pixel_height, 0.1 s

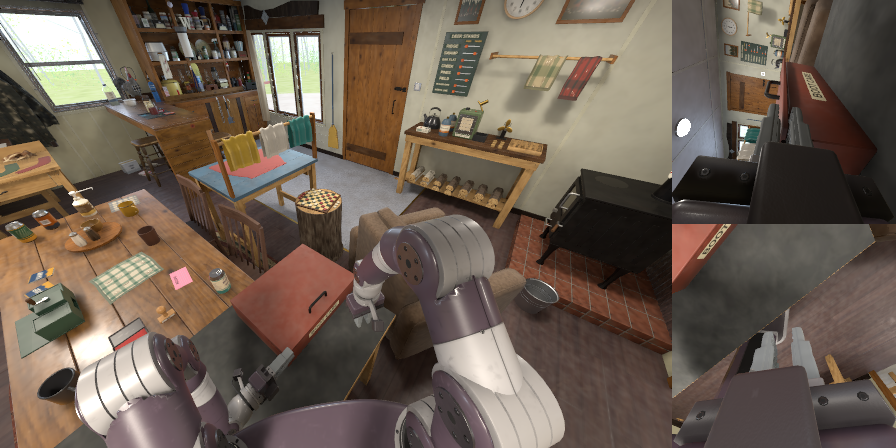R 80 651 341, 0 100 0, 92 0 39, 21. L -151 775 288, 62 1 79, 0 100 -1, 13. Base. Camera 891, 0 63 77, 100 0 0

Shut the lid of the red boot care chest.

R361318240 L288354118499500500501 B500500500
